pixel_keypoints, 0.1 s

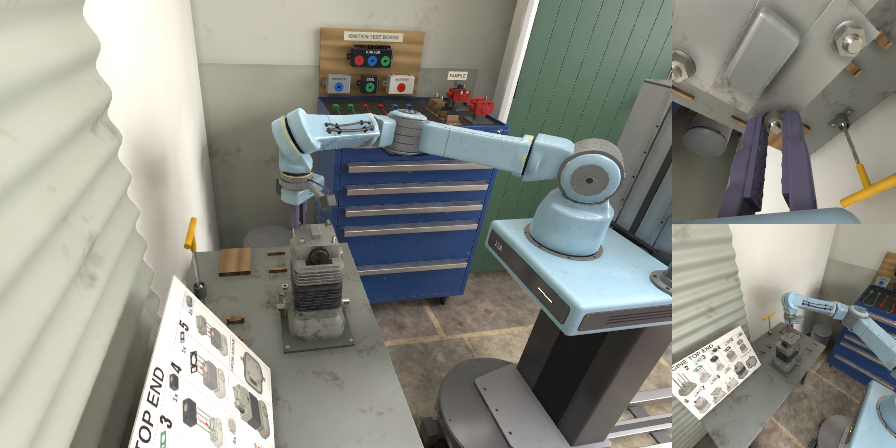R -85 -6 861, -5 86 51, -51 42 -75, 12. Camera 691, 5 -86 -51

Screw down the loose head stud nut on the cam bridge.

R459417502463492494456495510
